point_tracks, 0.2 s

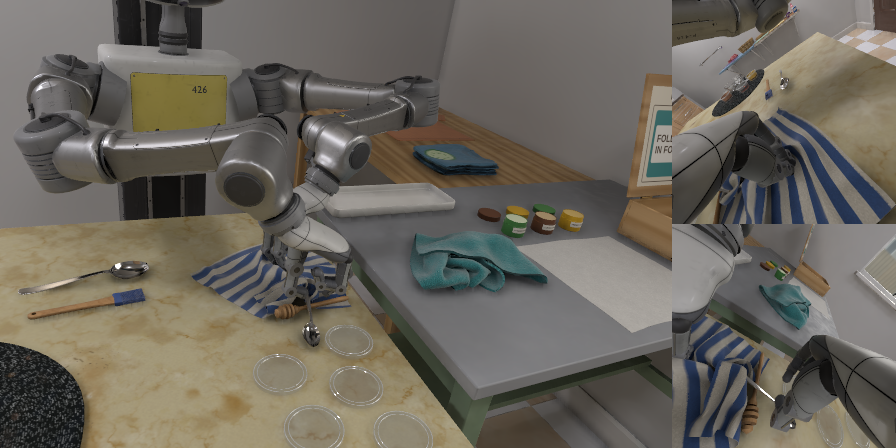R -33 108 762, -13 89 44, 95 -2 31, 10, tips 17 32 122, 18 70 124, 7 47 80, -11 44 71. L -104 61 924, -13 89 44, 77 -19 61, 0, tips 18 -47 134, 24 -55 136, 6 -52 133, -11 -51 131. Base. Camera 1245, 13 -89 -44
0: (322.7, 224.0, 0.709)
1: (303.8, 294.8, 0.758)
2: (322.9, 293.5, 0.767)
3: (0.017, 0.032, 0.122)
4: (0.018, 0.070, 0.124)
5: (0.007, 0.047, 0.080)
6: (-0.011, 0.044, 0.071)
10: (284.1, 196.7, 0.871)
11: (283.0, 254.9, 0.930)
12: (273.8, 257.4, 0.918)
13: (0.018, -0.047, 0.134)
14: (0.024, -0.055, 0.136)
15: (0.006, -0.052, 0.133)
16: (-0.011, -0.051, 0.131)
base: (0.000, 0.000, 0.000)

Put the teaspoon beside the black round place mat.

0: (322.9, 224.4, 0.709)
1: (303.9, 295.3, 0.757)
2: (323.1, 294.0, 0.767)
5: (0.007, 0.047, 0.081)
10: (284.0, 199.8, 0.874)
11: (283.1, 257.6, 0.933)
12: (274.0, 260.2, 0.921)
13: (0.020, -0.066, 0.126)
14: (0.021, -0.040, 0.130)
15: (0.006, -0.050, 0.132)
